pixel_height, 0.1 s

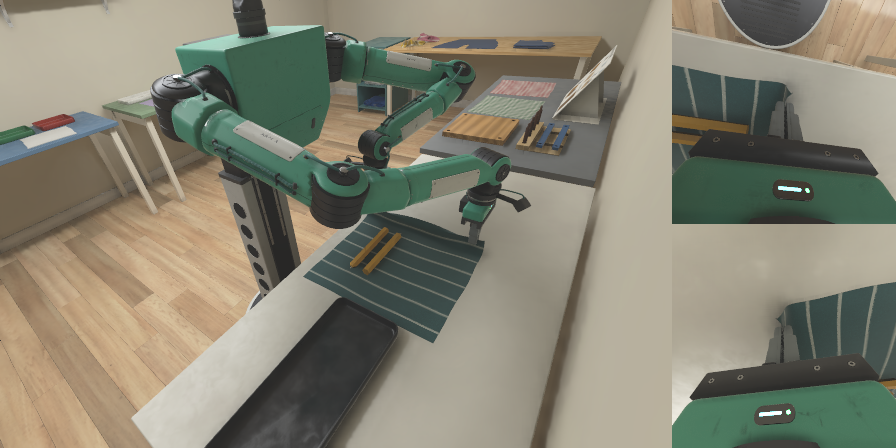R 307 576 661, 0 100 -1, -61 0 -79, 2. L 70 582 846, 0 100 0, 60 0 80, 2. Base. Camera 618, -6 60 80, 100 10 0

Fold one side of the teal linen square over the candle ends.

R471237059500500500499 L372206050500500500502 B500500500
